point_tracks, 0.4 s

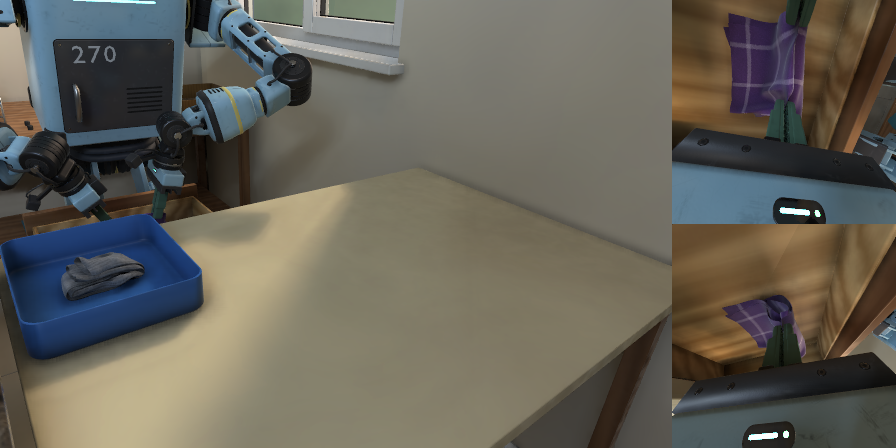R -512 -1 1093, 27 64 72, -64 -43 63, 2. L -428 -28 1157, -31 88 35, -57 -47 68, 3. Base. Camera 1246, 5 -90 -42
0: (73.8, 185.4, 1.007)
1: (110.4, 224.6, 1.086)
2: (107.0, 220.4, 1.100)
10: (165.6, 164.9, 1.114)
11: (154.8, 209.0, 1.164)
12: (157.8, 213.4, 1.149)
base: (0.000, 0.000, 0.000)

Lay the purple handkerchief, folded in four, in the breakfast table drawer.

0: (74.2, 199.5, 1.047)
1: (107.6, 233.6, 1.135)
2: (104.2, 229.3, 1.146)
10: (162.5, 178.9, 1.154)
11: (150.3, 217.2, 1.213)
12: (153.3, 223.0, 1.197)
